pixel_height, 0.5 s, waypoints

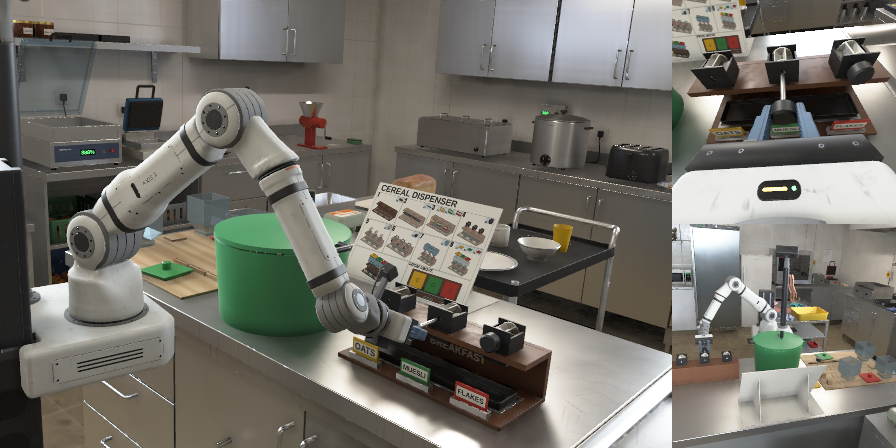R 171 509 1211, 62 43 65, 72 0 -69, 34. Base. Camera 641, 1 25 97, 100 -5 0

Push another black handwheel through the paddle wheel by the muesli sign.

R417327132500500500466 B500500500
